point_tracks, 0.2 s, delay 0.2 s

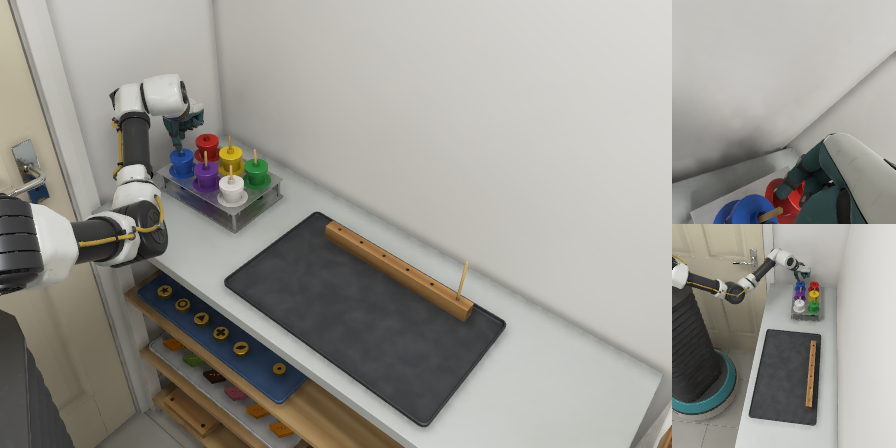R -352 -192 1404, -7 68 73, 2 -73 68, 13, tips 15 26 124, 15 65 126, 6 44 70, -10 41 61, -22 40 55. Base. Camera 1815, 5 -74 -67
0: (173.0, 94.0, 1.317)
1: (178.1, 142.7, 1.393)
2: (180.8, 133.6, 1.415)
3: (0.015, 0.026, 0.124)
4: (0.015, 0.065, 0.126)
5: (0.006, 0.044, 0.070)
6: (-0.010, 0.041, 0.061)
7: (-0.022, 0.040, 0.055)
base: (0.000, 0.000, 0.000)

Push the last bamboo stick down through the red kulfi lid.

0: (190.8, 77.4, 1.297)
1: (195.7, 129.1, 1.368)
2: (197.8, 122.1, 1.388)
3: (0.015, 0.031, 0.124)
4: (0.015, 0.063, 0.126)
5: (0.006, 0.044, 0.074)
6: (-0.010, 0.041, 0.065)
7: (-0.022, 0.039, 0.058)
